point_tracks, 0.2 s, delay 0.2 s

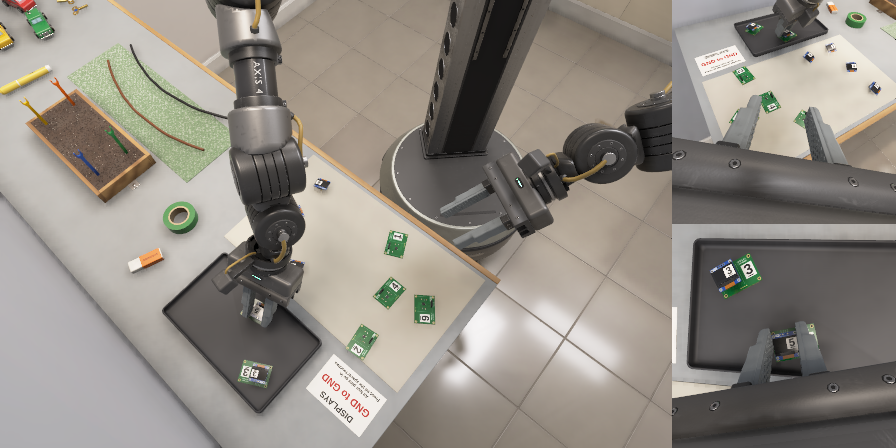R -132 151 722, -22 78 59, -89 -41 20, 26. L 182 2 650, -80 47 38, -19 -80 57, 48. Camera 1556, -4 -45 -89
0: (265.6, 260.9, 0.652)
1: (268.2, 319.0, 0.718)
2: (244.9, 306.7, 0.727)
10: (532.1, 184.8, 0.605)
11: (447.3, 207.1, 0.670)
12: (463.2, 243.0, 0.631)

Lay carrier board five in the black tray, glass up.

0: (266.0, 261.2, 0.655)
1: (271.7, 320.7, 0.719)
2: (242.4, 305.3, 0.731)
10: (532.2, 184.6, 0.605)
11: (447.4, 207.0, 0.670)
12: (463.3, 242.9, 0.631)
